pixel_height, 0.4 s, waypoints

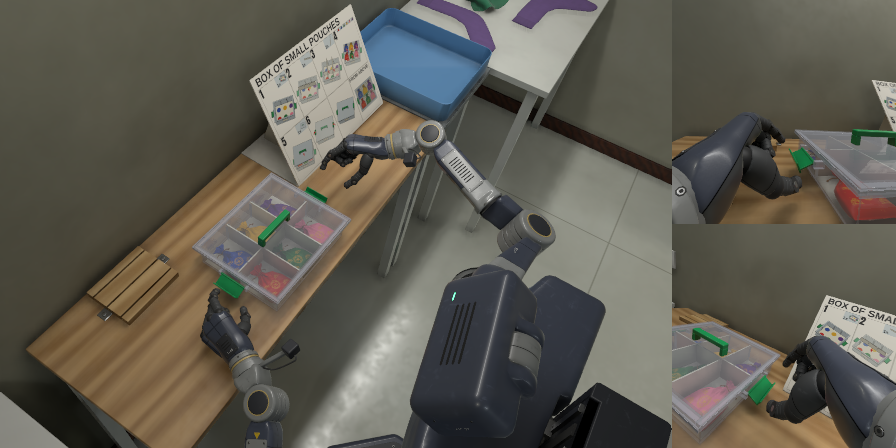R 85 971 886, -53 81 -24, -83 -44 34, 36, tips 15 12 125, 15 82 126, 6 44 74, -10 40 66, -21 39 60. L -133 1028 562, -7 46 88, 77 59 -25, 36, tips 15 -12 125, 15 -82 125, 6 -43 74, -10 -40 66, -22 -39 59. Base. Camera 1086, 7 79 60, 100 -9 0

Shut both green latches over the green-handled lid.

R332189063471522540501t500500500i500500500m500500499r500500499l500500500 L229301057500500500499t500500500i500500501m500499500r500500500l500500500 B500500500
